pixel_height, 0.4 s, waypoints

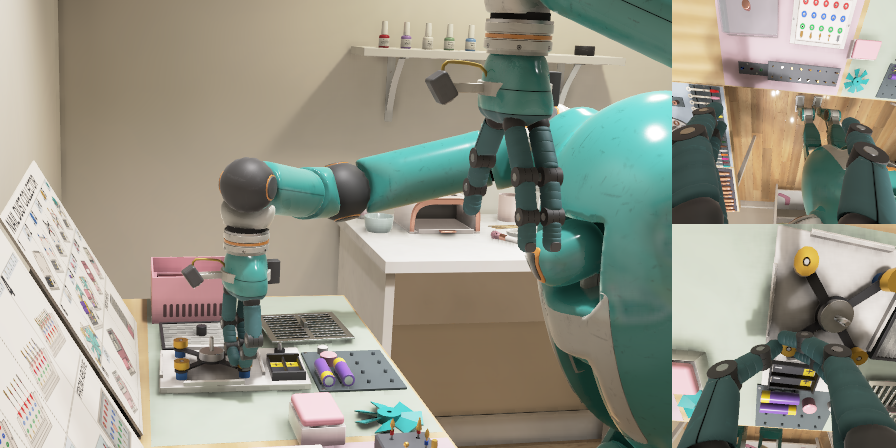R -106 439 1181, 0 100 0, -38 -1 93, 3, tips 0 -10 143, 12 2 143, -12 18 147. L 161 163 834, 0 100 0, -25 0 97, 126, tips 0 75 145, 12 -74 147, -12 -74 147. Base. Camera 481, 1 21 98, 100 -4 0

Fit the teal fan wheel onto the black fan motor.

R242356043500528500497t500514493i500508504m500474488 L503215318 B500500500
